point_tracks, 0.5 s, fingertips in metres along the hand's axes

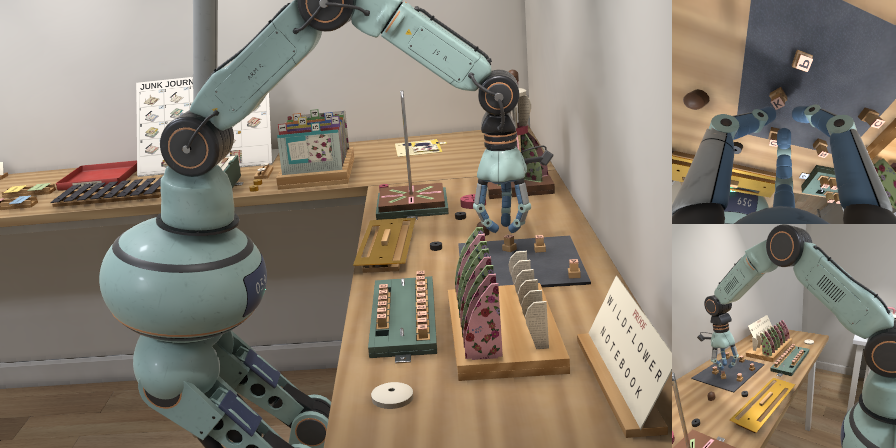R 320 -2 1604, 10 94 32, -32 33 -89, 22, tips 0 -19 147, 17 10 147, -17 10 147. Base. Camera 604, -11 -94 -31
0: (500.6, 161.2, 1.566)
1: (504.7, 218.4, 1.623)
2: (501.7, 225.8, 1.585)
3 thumb: (0.000, -0.019, 0.147)
4 index: (0.017, 0.010, 0.147)
5 middle: (-0.017, 0.010, 0.147)
base: (0.000, 0.000, 0.000)

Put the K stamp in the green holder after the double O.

0: (505.0, 162.7, 1.575)
1: (509.9, 219.5, 1.632)
2: (506.7, 227.0, 1.594)
5 middle: (-0.016, 0.010, 0.147)
